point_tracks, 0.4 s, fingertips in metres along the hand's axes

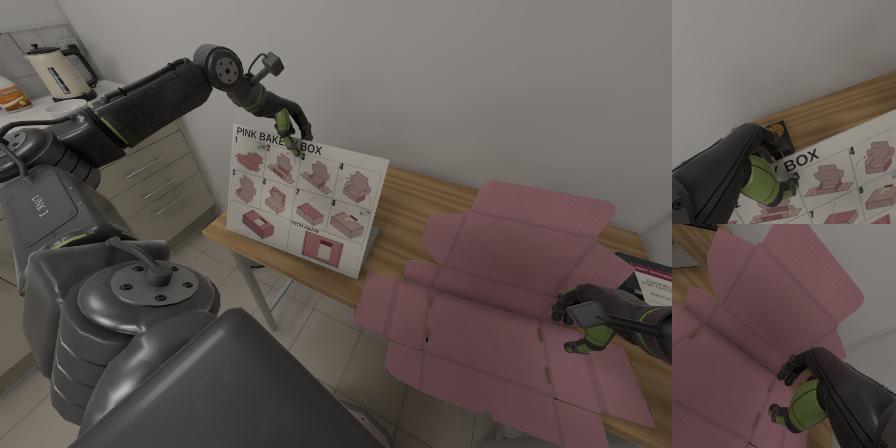R 384 177 413, 6 72 69, 34 -67 66, 35, tips 15 22 124, 23 72 125, 6 71 125, -10 41 66, -22 39 60. L -84 -187 600, 32 77 55, -42 64 -65, 29, tips 15 -25 124, 24 -69 125, 6 -69 125, -10 -40 65, -21 -39 60. Base. Head 39 47. Camera 1423, 0 -68 -73
0: (620.5, 291.5, 0.330)
1: (571.9, 346.2, 0.395)
2: (562.8, 314.8, 0.431)
3 thumb: (0.015, 0.022, 0.124)
4 index: (0.023, 0.072, 0.125)
5 middle: (0.006, 0.071, 0.125)
6 ring: (-0.010, 0.041, 0.066)
7 little: (-0.022, 0.039, 0.060)
10: (277.5, 92.6, 0.534)
11: (294.6, 149.9, 0.584)
12: (305.0, 141.1, 0.616)
13 thumb: (0.015, -0.025, 0.124)
14 index: (0.024, -0.069, 0.125)
15 middle: (0.006, -0.069, 0.125)
16 ring: (-0.010, -0.040, 0.065)
17 little: (-0.021, -0.039, 0.060)
base: (0.000, 0.000, 0.000)
head: (0.685, 0.820)

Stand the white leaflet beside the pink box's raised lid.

0: (620.4, 291.5, 0.330)
1: (571.8, 345.9, 0.395)
2: (562.8, 314.8, 0.431)
3 thumb: (0.015, 0.022, 0.125)
4 index: (0.023, 0.072, 0.126)
7 little: (-0.021, 0.039, 0.060)
10: (277.6, 93.2, 0.536)
11: (296.2, 149.1, 0.589)
12: (303.9, 142.6, 0.613)
13 thumb: (0.015, -0.031, 0.124)
14 index: (0.024, -0.061, 0.125)
15 middle: (0.006, -0.061, 0.125)
16 ring: (-0.010, -0.040, 0.066)
17 little: (-0.021, -0.039, 0.059)
